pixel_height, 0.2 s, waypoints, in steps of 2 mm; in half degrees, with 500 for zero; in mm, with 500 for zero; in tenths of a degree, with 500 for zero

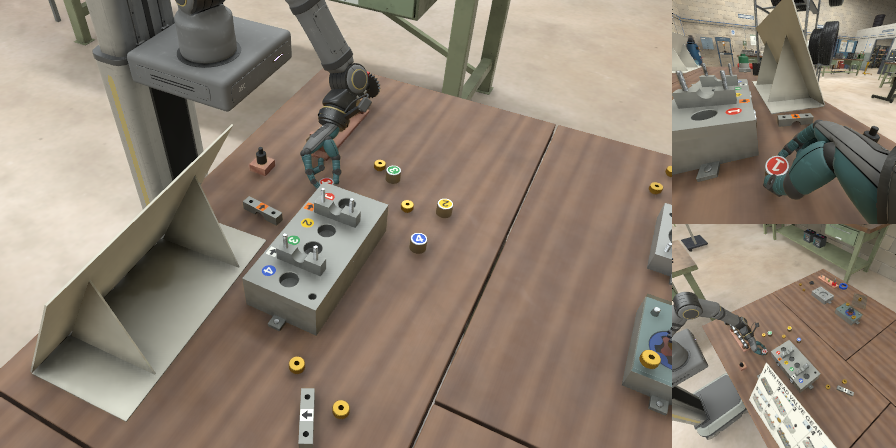R -17 759 889, 26 74 -62, -92 -1 -39, 15, tips 13 20 104, 13 58 105, 5 37 57. Base. Camera 1635, 0 70 71, 100 0 0

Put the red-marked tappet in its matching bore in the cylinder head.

R325178441500500500485t501509498i501491498m500500498
